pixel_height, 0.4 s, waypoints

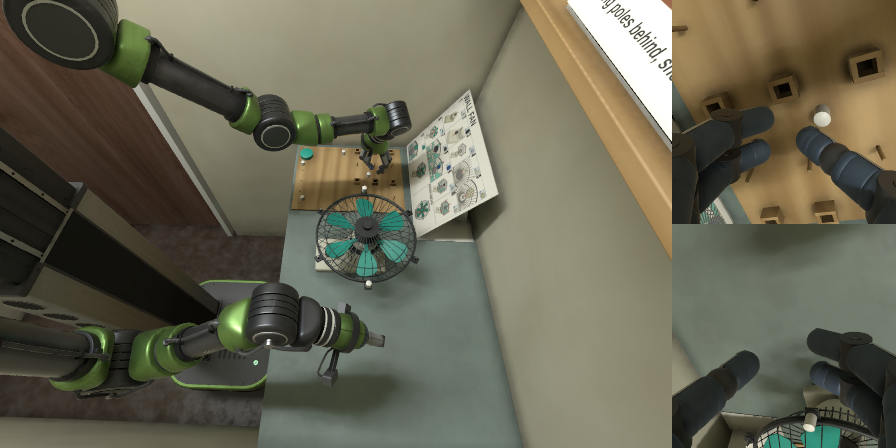R 49 641 109, 34 94 6, -93 32 20, 30, tips 0 -24 146, 12 23 147, -12 23 147. L 141 800 703, 15 99 -2, -89 15 44, 14, tips 0 16 145, 12 -15 146, -12 -15 146. Base. Camera 877, 0 86 51, 100 0 0

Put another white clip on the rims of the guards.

R358338236i500500500m500500500 L368163071500565509499t500501500i500500500m500500500 B500500500
